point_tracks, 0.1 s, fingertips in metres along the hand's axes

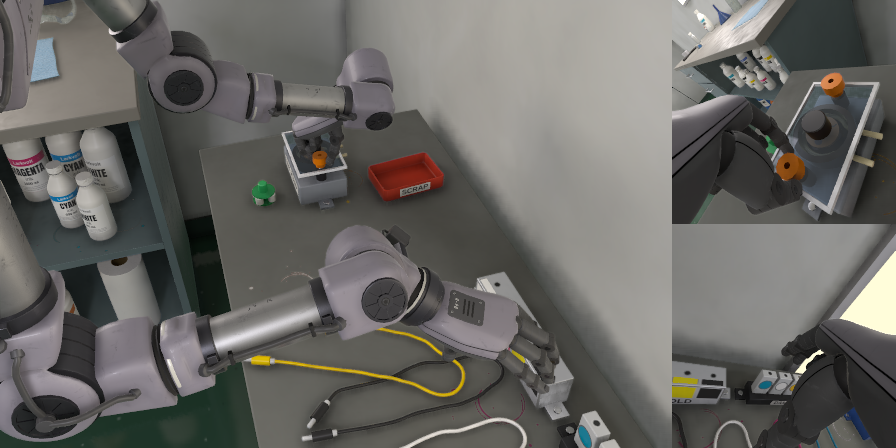R 194 156 803, 34 67 66, 92 -8 -39, 96, tips 15 -12 123, 26 105 124, 5 106 125, -16 106 122, -40 102 103. L -32 -128 1271, 4 75 66, 94 20 -28, 15, tips 14 -26 124, 22 -67 125, 5 -45 62, -12 -43 56, -28 -40 51. Base. Camera 838, -5 -75 -66
0: (476.5, 292.3, 0.724)
1: (448.5, 352.6, 0.825)
2: (546.3, 352.4, 0.780)
3 thumb: (0.015, -0.012, 0.123)
4 index: (0.026, 0.105, 0.124)
5 middle: (0.005, 0.106, 0.125)
6 ring: (-0.016, 0.106, 0.122)
7 little: (-0.040, 0.102, 0.103)
10: (314.3, 100.8, 1.191)
11: (326.9, 157.3, 1.266)
12: (309.8, 154.3, 1.276)
13 thumb: (0.014, -0.026, 0.124)
14 index: (0.022, -0.067, 0.125)
15 middle: (0.005, -0.045, 0.062)
16 ring: (-0.012, -0.043, 0.056)
17 little: (-0.028, -0.040, 0.051)
base: (0.000, 0.000, 0.000)

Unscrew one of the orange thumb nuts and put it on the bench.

0: (476.2, 292.6, 0.723)
1: (448.2, 352.9, 0.825)
2: (546.0, 352.7, 0.780)
10: (313.1, 101.4, 1.192)
11: (325.1, 159.7, 1.262)
12: (309.7, 152.9, 1.281)
13 thumb: (0.014, -0.023, 0.124)
14 index: (0.022, -0.070, 0.125)
15 middle: (0.005, -0.045, 0.063)
17 little: (-0.027, -0.039, 0.051)
